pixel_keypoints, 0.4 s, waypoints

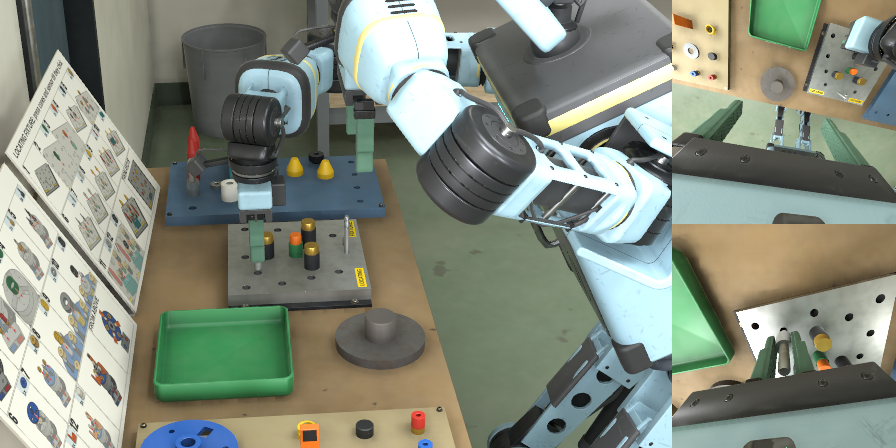R -118 37 1670, 0 89 47, -9 -46 88, 21. L 30 -104 1436, 0 89 46, -9 -46 88, 110. Base. Camera 855, 0 -89 -46

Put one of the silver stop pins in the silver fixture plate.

R418431501420544506420534495 L523245500 B500499500
